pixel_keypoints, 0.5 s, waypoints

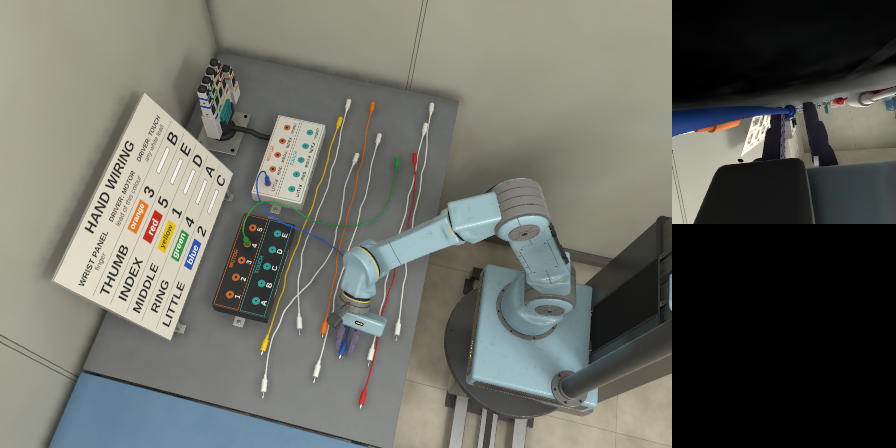R 11 261 1298, -28 93 25, 94 32 -13, 20. Base. Camera 1296, 1 -43 -90

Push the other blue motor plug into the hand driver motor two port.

R520605501499675500508680502
